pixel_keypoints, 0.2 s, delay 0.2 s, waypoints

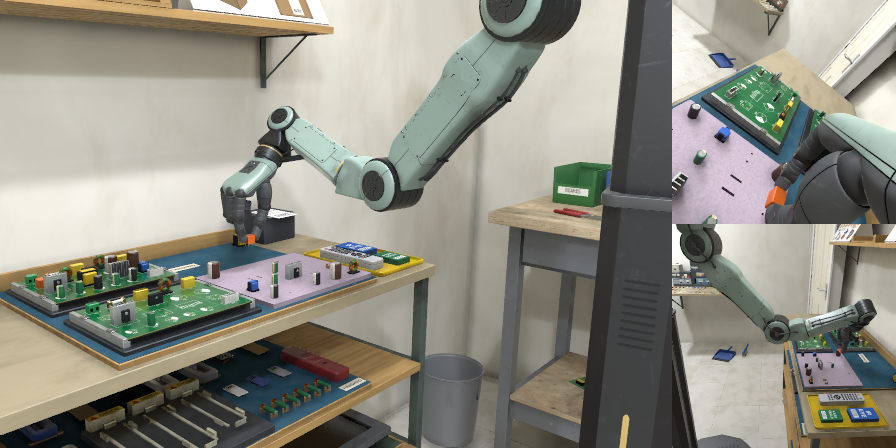R -189 21 1384, -4 98 18, -67 11 -74, 6, tips 20 37 148, 22 72 150, 8 53 79, -14 49 71. Base. Camera 418, 1 -98 -21

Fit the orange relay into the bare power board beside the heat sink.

R398433469401518467393520470t501509498i500491497m500500498r500500498 B500500500
